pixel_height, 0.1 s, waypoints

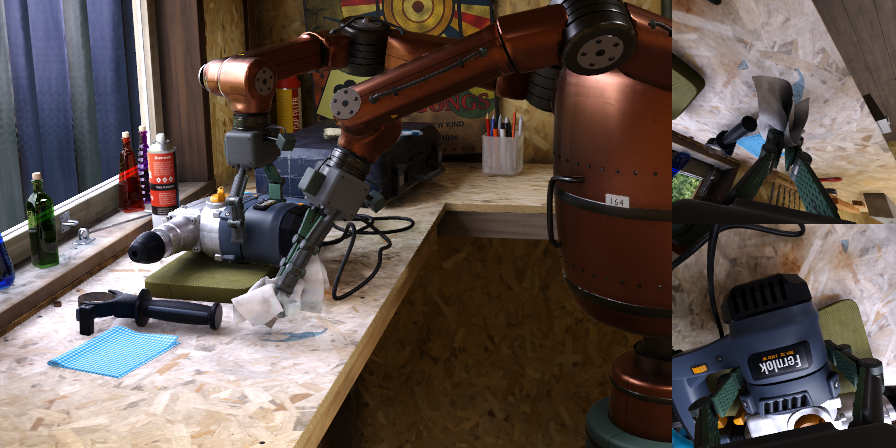R -153 499 1879, 1 100 2, -44 2 -90, 121. L -89 495 1568, -51 84 -20, 36 0 -93, 4. Camera 587, -1 25 97, 100 3 0

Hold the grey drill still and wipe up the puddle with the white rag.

R258226092498501501491 L287306055500500500496
